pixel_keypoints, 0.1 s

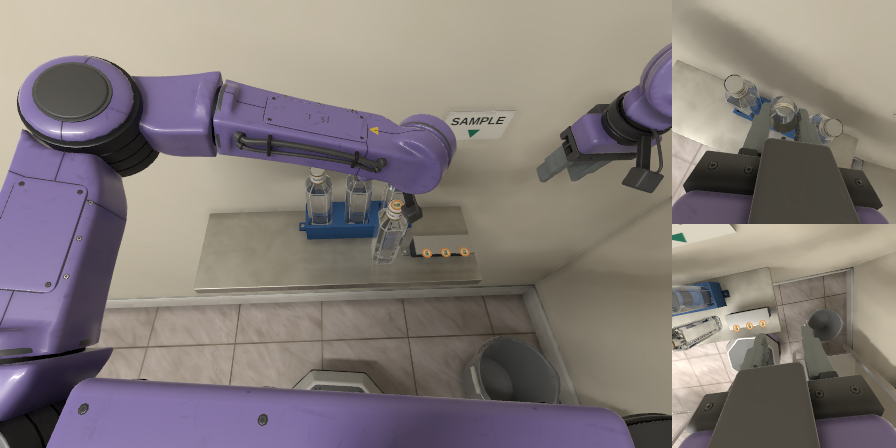R 387 -90 526, -1 34 94, 100 -3 2, 44. L 57 -116 571, -20 -16 97, 96 -24 15, 33. Base. Head 3 59. Camera 705, 0 -52 -85

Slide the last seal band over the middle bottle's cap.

R783355500 L552396504541397502518406504 B500500500 E500500
